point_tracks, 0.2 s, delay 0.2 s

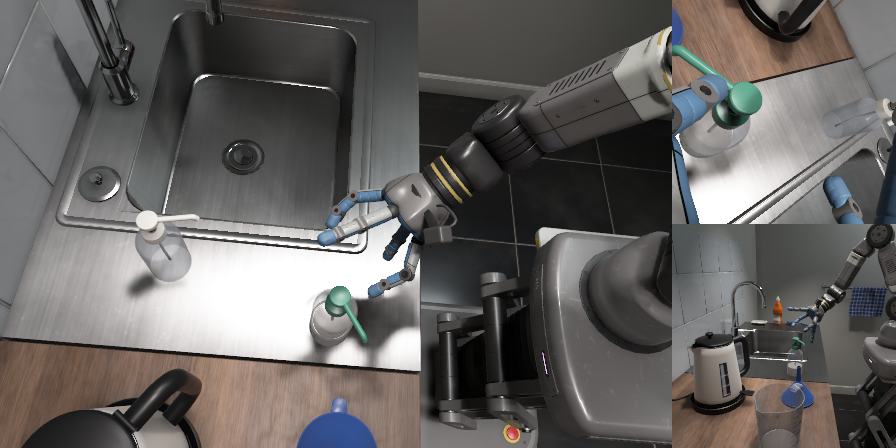R 23 36 623, -76 59 28, -48 -79 38, 88, tips 0 -53 123, 94 0 111, 0 49 123, -95 0 109. Camera 1681, 10 -42 -90
0: (431.5, 192.9, 0.589)
1: (375.4, 288.5, 0.603)
2: (332.3, 217.7, 0.643)
3: (0.000, -0.053, 0.123)
4: (0.094, 0.000, 0.111)
5: (0.000, 0.049, 0.123)
6: (-0.095, 0.000, 0.109)

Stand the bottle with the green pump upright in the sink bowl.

0: (451.9, 200.3, 0.608)
1: (399.6, 290.8, 0.625)
2: (356.9, 234.1, 0.652)
3: (0.000, -0.042, 0.123)
4: (0.097, 0.000, 0.109)
5: (0.000, 0.041, 0.123)
6: (-0.097, 0.000, 0.109)
